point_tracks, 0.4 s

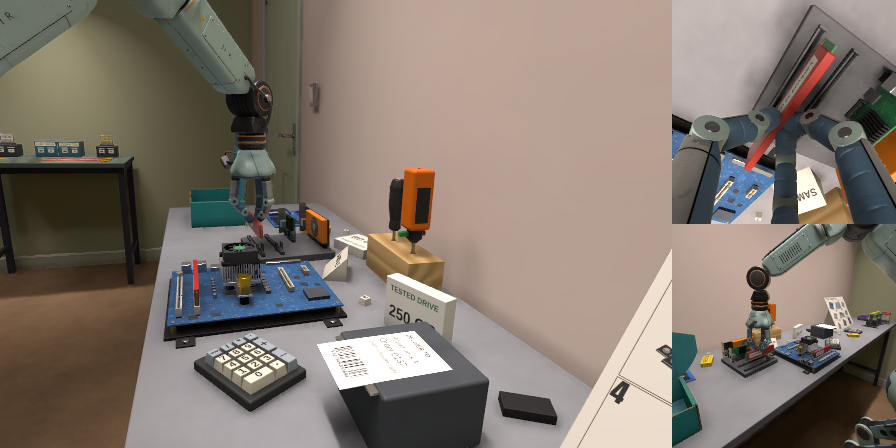R -179 -16 907, 0 97 26, 91 -10 39, 1, tips 0 -11 145, 4 5 145, -6 5 144. Base. Camera 303, 4 -97 -25
0: (251.9, 161.5, 0.876)
1: (249.7, 216.2, 0.903)
2: (259.2, 215.3, 0.911)
3: (0.000, -0.011, 0.145)
4: (0.004, 0.005, 0.145)
5: (-0.006, 0.005, 0.144)
base: (0.000, 0.000, 0.000)

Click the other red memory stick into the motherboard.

0: (236.2, 140.7, 0.796)
1: (225.6, 202.1, 0.815)
2: (252.6, 200.3, 0.836)
3: (0.000, 0.017, 0.126)
4: (-0.027, -0.016, 0.113)
5: (0.024, -0.014, 0.114)
